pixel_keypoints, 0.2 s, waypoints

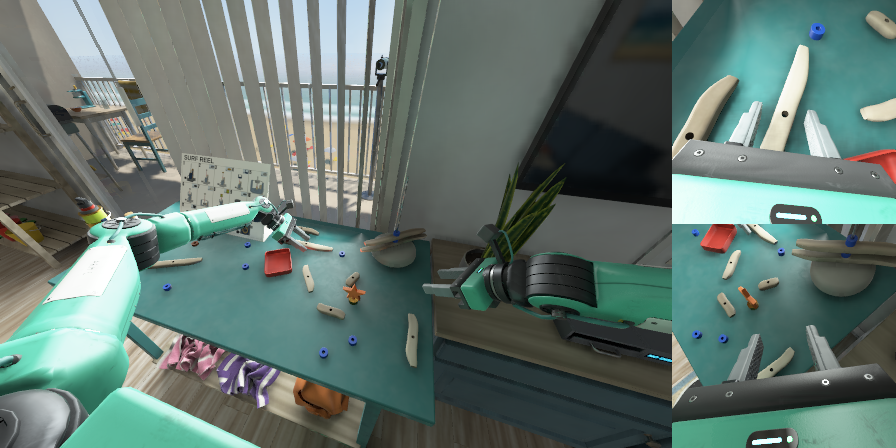R 228 130 507, -46 21 86, 77 -40 50, 52. L -120 73 858, 72 59 37, -10 60 -79, 52. Base. Head 17 36. Camera 599, -1 -79 -61

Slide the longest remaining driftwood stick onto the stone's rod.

R655585501589598497608571504 L443499500467531519469523482 B500500500
